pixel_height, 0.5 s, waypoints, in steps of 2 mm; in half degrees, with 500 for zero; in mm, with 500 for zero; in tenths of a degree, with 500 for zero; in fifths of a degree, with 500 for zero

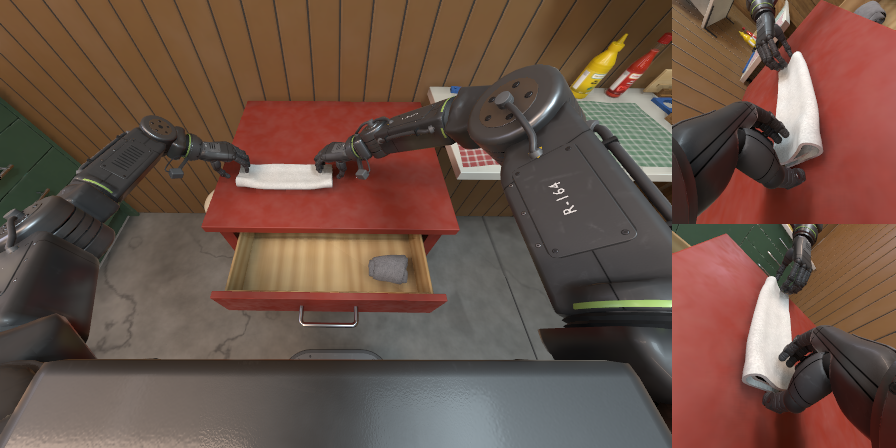R -17 510 504, -12 98 17, -93 -17 31, 44, tips 13 11 104, 18 67 105, 3 68 105, -11 68 102, -23 70 92. L -288 510 505, 12 98 17, -94 17 -30, 44, tips 12 -11 105, 17 -67 105, 3 -68 105, -11 -68 102, -23 -70 92. Base. Head 0 57. Camera 1346, 0 84 54, 100 0 0

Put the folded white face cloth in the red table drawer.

R326176407500500500489t500509500i500495500m500495500r500491500l500492500 L241176407500500500487t501490499i500507499m500505499r500509500l500509500 B500500500 E500500
